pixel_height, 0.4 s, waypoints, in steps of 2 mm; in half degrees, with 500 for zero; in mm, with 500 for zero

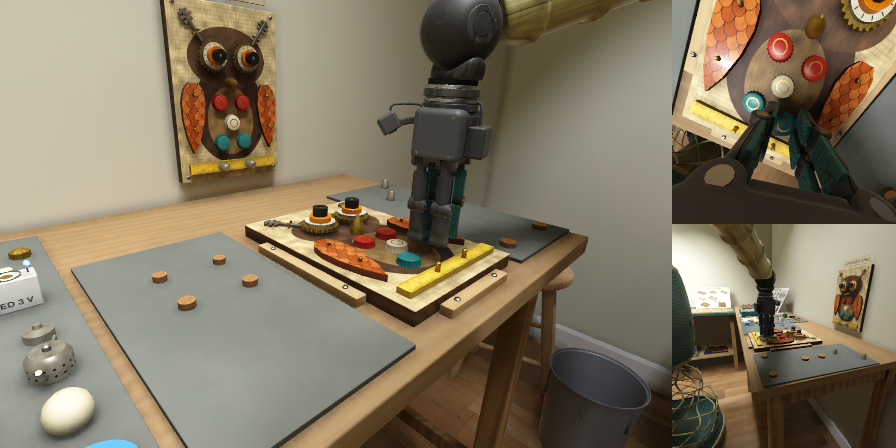R 133 168 473, -1 100 0, 56 0 83, 25. Camera 1008, 1 34 94, 100 -3 0

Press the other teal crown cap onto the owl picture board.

R432234413500499499489
